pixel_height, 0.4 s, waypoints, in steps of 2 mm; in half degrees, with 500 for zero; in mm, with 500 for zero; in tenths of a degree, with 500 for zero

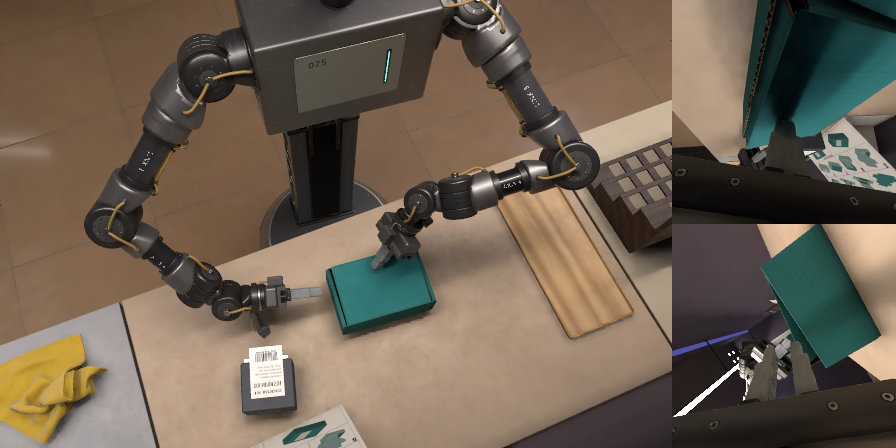R -35 1291 381, 99 6 12, -10 93 34, 17. L 109 1283 448, -45 77 -45, 40 -28 -87, 0. Base. Camera 2251, 1 92 40, 100 -1 0

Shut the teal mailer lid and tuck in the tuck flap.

R316291480 L375265471500500500501 B500500500
